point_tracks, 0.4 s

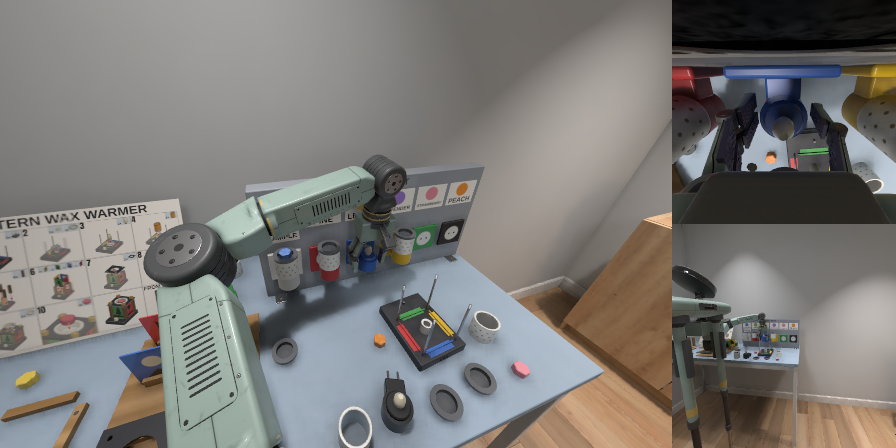R 85 96 602, -4 79 62, 96 -14 25, 68. Base. Camera 499, 0 -86 -51
0: (373.1, 223.9, 0.528)
1: (351.1, 261.9, 0.591)
2: (381.5, 255.9, 0.613)
base: (0.000, 0.000, 0.000)

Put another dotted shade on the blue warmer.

0: (372.0, 199.7, 0.488)
1: (348.6, 243.8, 0.549)
2: (381.1, 237.7, 0.572)
